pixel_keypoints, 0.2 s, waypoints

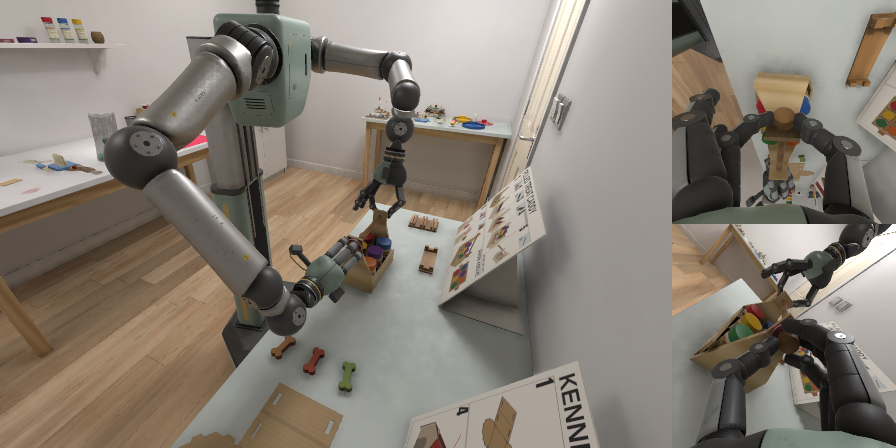R 29 66 731, 53 -44 73, 47 -56 -68, 20, tips 0 -14 144, 23 7 143, 0 23 148, -23 6 143. L 138 -37 881, -15 94 31, 87 27 -42, 18, tips 0 18 144, 23 -78 145, 0 -17 145, -23 -77 145. Base. Camera 566, 2 -86 -51

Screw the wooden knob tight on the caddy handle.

R483579499507540493515538508t500509497i500501501m500478493r500501500 L554421500550482504542479497t500471485i500500500m500541476r500500500 B500500500
